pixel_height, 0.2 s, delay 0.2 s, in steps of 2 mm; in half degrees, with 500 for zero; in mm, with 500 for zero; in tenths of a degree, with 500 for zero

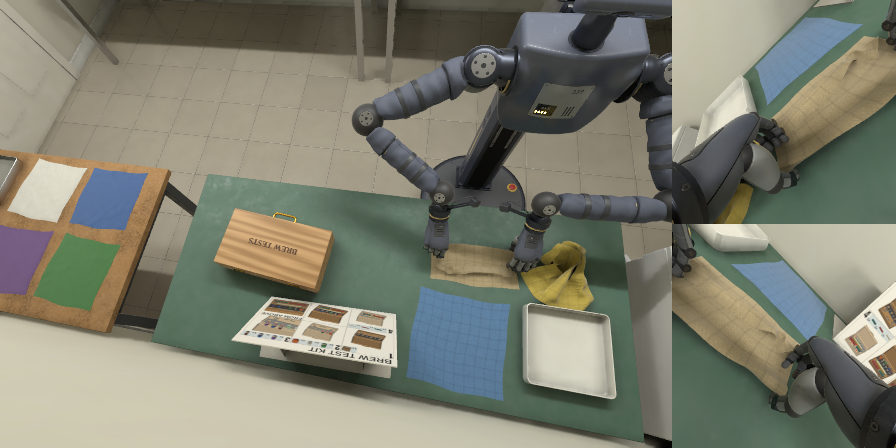R 232 1145 339, 0 100 -2, -5 -2 -100, 28, tips 15 18 124, 15 76 125, 6 44 74, -10 40 66, -21 39 60. L 467 1145 298, 0 100 -1, 25 1 97, 44, tips 15 -17 124, 21 -76 125, 4 -76 125, -13 -77 121, -28 -79 109. Base. Camera 1960, -9 93 35, 100 10 0

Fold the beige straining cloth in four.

R436246406500500500492t500504500i500493500m500500499r500500500l500500500 L511256407500500500487t500495500i500507500m500507500r500507500l500505500
